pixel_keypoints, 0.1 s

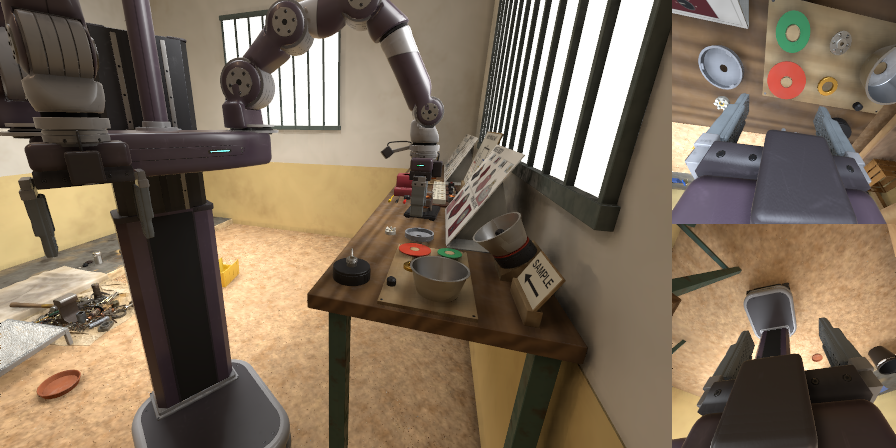R -316 16 408, -1 95 31, -77 20 -61, 94. L 209 -46 766, -1 95 32, -33 30 -89, 94. Base. Camera 332, 0 -95 -31

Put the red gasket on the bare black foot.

R249410519317527516216559519 L584415511578496511582477509 B500500500
